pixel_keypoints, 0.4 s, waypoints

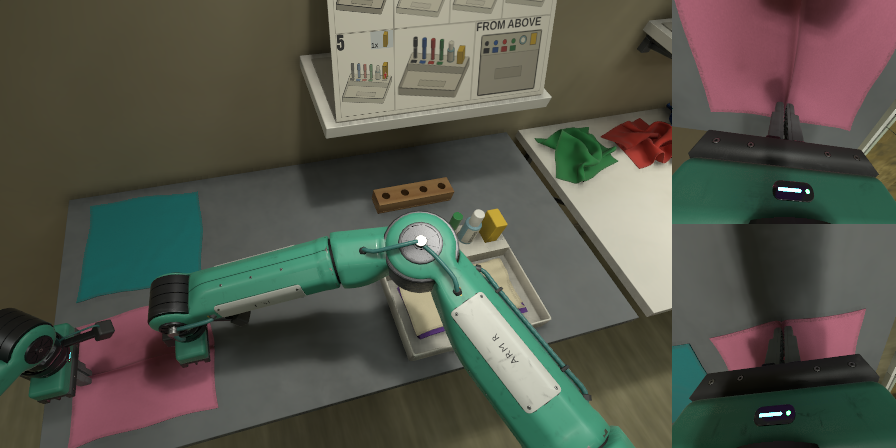R -256 238 773, -7 57 82, 26 80 -54, 3. L -460 279 730, -6 57 82, 26 80 -54, 3. Base. Camera 1601, 6 -57 -82

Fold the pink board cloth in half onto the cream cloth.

R350642477364667482366689477 L207691476243729480244715476 B500500500
